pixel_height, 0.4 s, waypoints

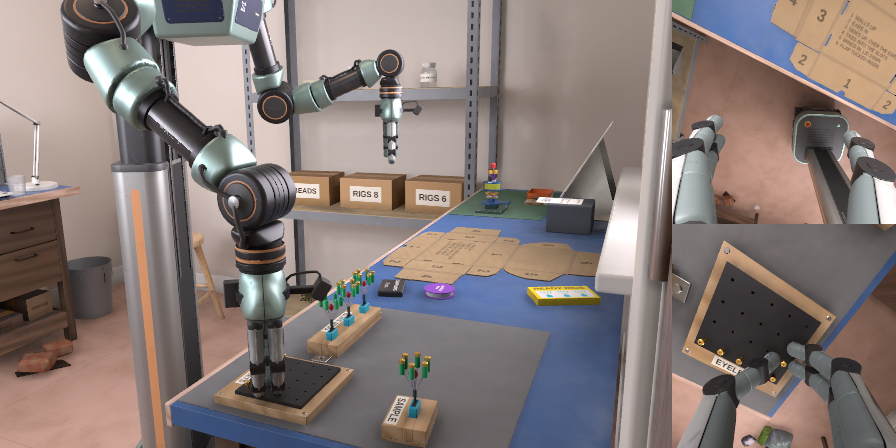R -95 355 696, 0 100 1, 15 1 -99, 8, tips 0 -13 145, 12 12 146, -12 12 147. L 142 180 1607, 0 100 0, -6 0 -100, 126, tips 0 75 145, 12 -74 147, -12 -74 147. Base. Camera 389, -1 22 98, 100 3 0

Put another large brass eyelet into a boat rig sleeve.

R267379033500500500493t500505500i500496500m500495500 L390154209500500500500 B500500500
